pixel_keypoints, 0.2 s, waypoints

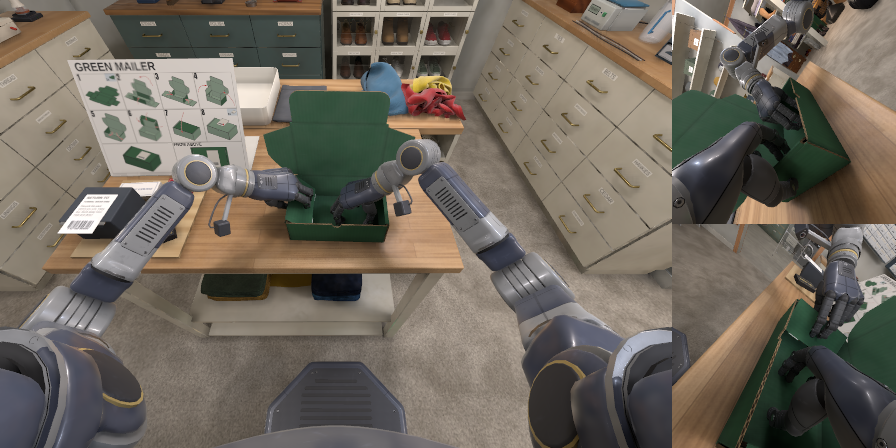R 45 -6 653, 0 58 81, -100 -8 6, 46, tips 16 15 124, 24 78 125, 6 75 124, -10 41 59, -22 41 53. L -101 -50 633, 23 24 94, -96 18 19, 33, tips 15 -23 124, 24 -72 125, 6 -70 125, -10 -40 65, -21 -39 59. Base. Head 0 54. Camera 542, 0 -59 -81

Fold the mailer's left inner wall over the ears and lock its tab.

R519455524526502521507500519t500507500i500496500m500500500r500501500l500500500 L444450511453474509466472519t500493499i500504499m500503499r500500497l500500497 B500500500 E499500
